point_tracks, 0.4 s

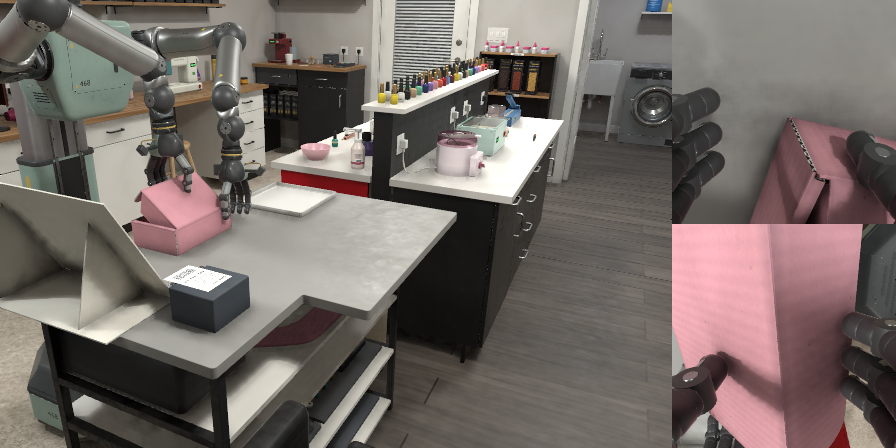R -441 -104 1512, 6 94 33, -90 -9 43, 72, tips 0 -46 145, 23 44 147, 0 44 146, -23 44 147. L -294 -38 1591, -1 98 19, -21 18 -96, 79, tips 0 50 145, 23 -47 147, 0 -47 147, -23 -47 147. Base. Camera 588, 1 -93 -36
0: (165.6, 141.1, 1.472)
1: (186.0, 185.9, 1.492)
2: (159.8, 183.8, 1.532)
3: (0.000, -0.046, 0.145)
4: (0.023, 0.044, 0.147)
5: (0.000, 0.044, 0.146)
6: (-0.023, 0.044, 0.147)
10: (231.1, 167.8, 1.568)
11: (225.0, 212.6, 1.543)
12: (238.7, 207.1, 1.638)
13: (0.000, 0.050, 0.145)
14: (0.023, -0.047, 0.147)
15: (0.000, -0.047, 0.147)
16: (-0.023, -0.047, 0.147)
base: (0.000, 0.000, 0.000)

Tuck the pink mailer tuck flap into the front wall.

0: (167.1, 147.4, 1.476)
1: (189.0, 191.2, 1.493)
2: (163.2, 190.7, 1.533)
3: (0.000, -0.045, 0.145)
4: (0.023, 0.043, 0.146)
6: (-0.023, 0.043, 0.147)
10: (231.0, 167.9, 1.568)
11: (225.0, 212.7, 1.543)
12: (238.6, 207.2, 1.638)
13: (0.000, 0.049, 0.145)
14: (0.023, -0.048, 0.147)
15: (0.000, -0.048, 0.147)
